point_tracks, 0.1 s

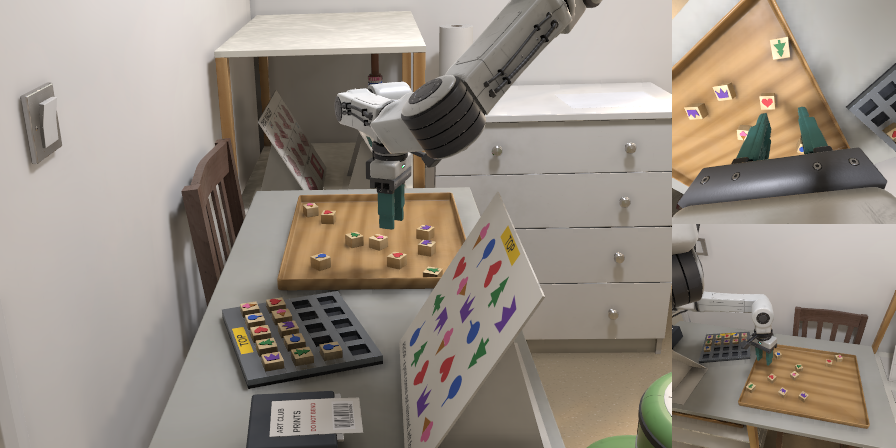R 107 -11 1533, 3 93 36, -42 34 -84, 40. Base. Camera 660, -3 -93 -36
0: (389.9, 157.2, 1.490)
1: (396.0, 212.0, 1.559)
2: (384.9, 222.4, 1.508)
base: (0.000, 0.000, 0.000)

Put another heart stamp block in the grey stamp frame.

0: (394.8, 168.8, 1.530)
1: (402.0, 222.0, 1.597)
2: (388.4, 232.0, 1.549)
